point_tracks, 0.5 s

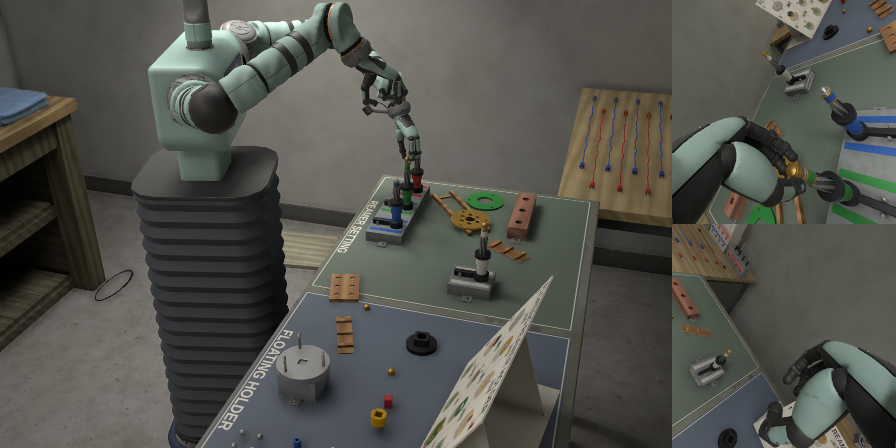R 98 -238 1565, 4 87 49, 100 1 -10, 14, tips 14 21 91, 14 58 92, 5 36 62. L 196 -183 2099, 3 87 50, -58 -39 71, 15, tips 12 -26 104, 21 -56 106, 5 -50 104. Base. Camera 1952, -3 -87 -49
0: (382.8, 48.5, 1.506)
1: (374.7, 106.3, 1.567)
2: (391.4, 106.3, 1.563)
3: (0.014, 0.021, 0.091)
4: (0.014, 0.058, 0.092)
5: (0.005, 0.036, 0.062)
10: (407.4, 115.0, 2.039)
11: (402.5, 154.1, 2.111)
12: (410.7, 158.2, 2.086)
13: (0.012, -0.026, 0.104)
14: (0.021, -0.056, 0.106)
15: (0.005, -0.050, 0.104)
base: (0.000, 0.000, 0.000)

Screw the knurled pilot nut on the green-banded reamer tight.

0: (383.0, 48.7, 1.506)
1: (374.8, 106.5, 1.566)
2: (391.8, 106.5, 1.563)
3: (0.014, 0.020, 0.091)
10: (407.9, 115.1, 2.039)
11: (400.2, 156.9, 2.096)
12: (414.2, 156.1, 2.098)
13: (0.013, -0.024, 0.104)
14: (0.020, -0.055, 0.105)
15: (0.005, -0.055, 0.105)
